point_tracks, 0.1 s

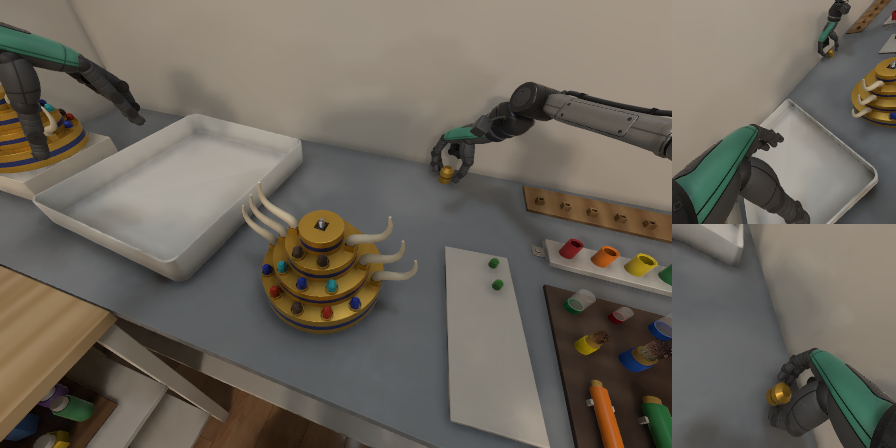R 265 -125 653, -1 70 71, -52 -61 60, 40, tips 15 19 124, 24 74 125, 7 74 125, -10 40 66, -21 39 60. L -328 -124 369, -1 70 72, -57 58 -58, 96, tips 15 12 123, 21 -106 124, 4 -106 125, -13 -107 122, -28 -104 102. Base. Head -3 31. Camera 405, 1 -70 -72
0: (464.0, 121.8, 0.568)
1: (456.3, 176.9, 0.635)
2: (437.2, 164.4, 0.671)
3: (0.015, 0.019, 0.124)
4: (0.024, 0.074, 0.125)
5: (0.007, 0.074, 0.125)
6: (-0.010, 0.040, 0.066)
7: (-0.021, 0.039, 0.060)
10: (17.6, 21.0, 0.283)
11: (38.9, 149.0, 0.335)
12: (133.5, 115.1, 0.402)
13: (0.015, 0.012, 0.123)
14: (0.021, -0.106, 0.124)
15: (0.004, -0.106, 0.125)
16: (-0.013, -0.107, 0.122)
17: (-0.028, -0.104, 0.102)
base: (0.000, 0.000, 0.000)
head: (-0.052, 0.540)

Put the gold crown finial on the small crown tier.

0: (463.7, 123.0, 0.570)
1: (455.8, 177.7, 0.638)
2: (437.2, 165.3, 0.673)
3: (0.015, 0.021, 0.124)
4: (0.024, 0.072, 0.125)
5: (0.006, 0.073, 0.125)
6: (-0.010, 0.041, 0.066)
10: (17.6, 21.0, 0.283)
11: (38.9, 149.1, 0.335)
12: (133.4, 115.1, 0.402)
